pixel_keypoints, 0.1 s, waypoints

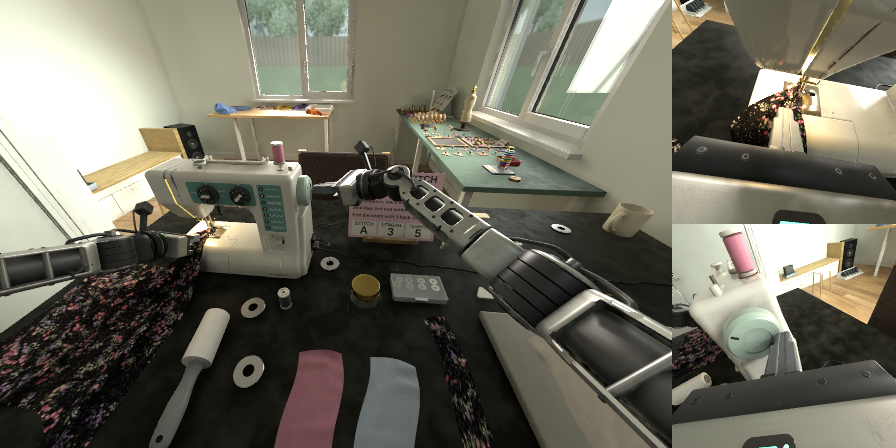R -46 -91 582, -87 -2 50, 43 -51 74, 0. L -396 39 624, 9 -8 99, 99 11 -8, 0. Base. Head 6 34. Camera 478, 0 -82 -57

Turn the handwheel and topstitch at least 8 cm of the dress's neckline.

R523433433475441433480435446 L320531502362521501354520502 B500500500 E499495
